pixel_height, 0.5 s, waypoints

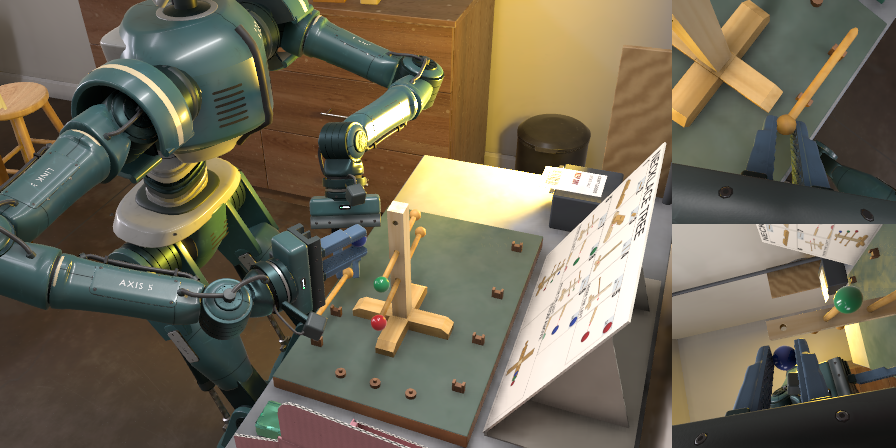R -10 617 816, 79 1 61, -1 100 -1, 21. L -27 769 942, -1 89 -45, -100 -1 1, 15. Base. Camera 853, -4 58 81, 100 6 0

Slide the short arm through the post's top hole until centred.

R355241235500500500479 L408171221505502498485 B500500500
